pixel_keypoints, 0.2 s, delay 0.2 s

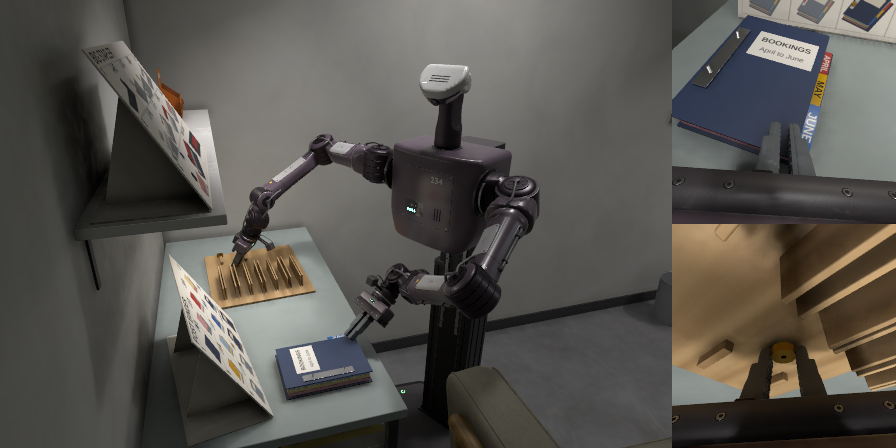R -368 142 1705, -45 76 46, -26 39 -89, 24. L 42 305 1270, -67 73 -14, -52 -33 78, 7. Base. Camera 834, 0 -92 -40

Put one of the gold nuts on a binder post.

R417500478405539468403542480 L542615500510659503518670498 B500500500
